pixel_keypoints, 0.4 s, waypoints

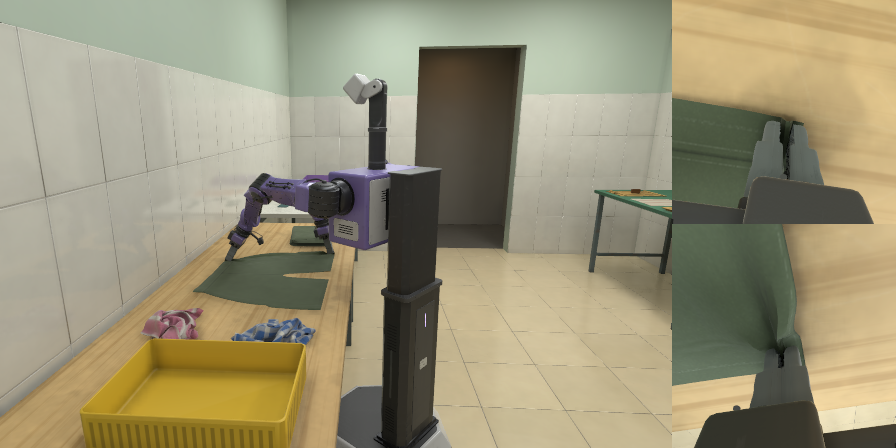R -27 123 1982, 27 94 21, 7 -24 97, 3. L -470 147 1900, -49 84 24, 7 -24 97, 9. Base. Camera 616, -1 -97 -24

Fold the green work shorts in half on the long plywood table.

R485485489493523486493520492 L404504493392538490391540496 B500500500
